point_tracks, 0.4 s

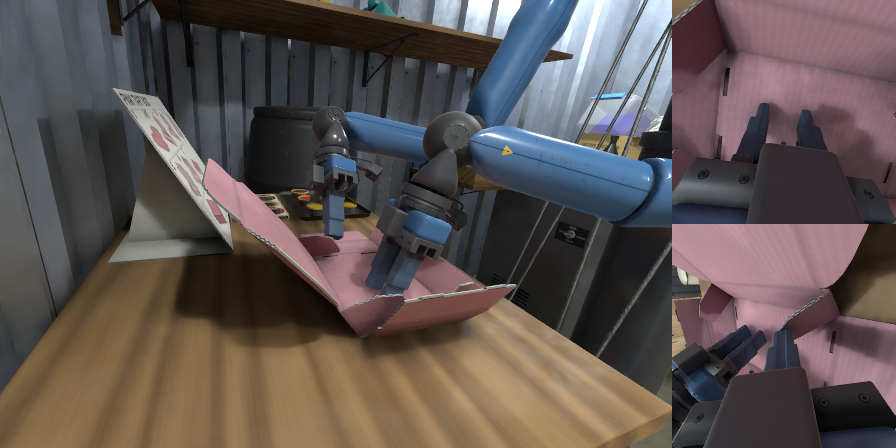R -4 12 532, 3 92 -38, -48 35 80, 0. L 69 93 452, -38 91 18, -34 -31 89, 34. Base. Camera 1068, 7 -94 -32
0: (331.0, 169.9, 0.578)
1: (335.7, 228.4, 0.524)
2: (330.1, 232.2, 0.540)
10: (417.7, 211.4, 0.431)
11: (373.8, 278.0, 0.477)
12: (391.5, 296.6, 0.428)
base: (0.000, 0.000, 0.000)

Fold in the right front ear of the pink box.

0: (366.5, 153.3, 0.610)
1: (374.7, 210.1, 0.569)
2: (364.6, 212.5, 0.581)
10: (415.2, 221.2, 0.437)
11: (373.2, 287.0, 0.481)
12: (390.9, 306.1, 0.432)
